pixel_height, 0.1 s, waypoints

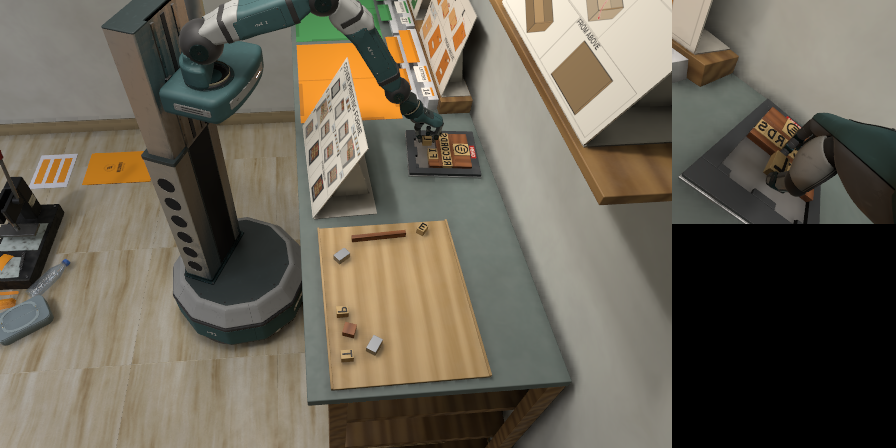R 300 1113 1272, 2 100 7, 100 -1 -5, 14, tips 14 26 125, 15 66 125, 7 44 63. Base. Camera 1172, 0 77 63, 100 0 0

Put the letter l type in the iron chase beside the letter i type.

R426141044500500500486t501511498i502490497m500500500 B500500500
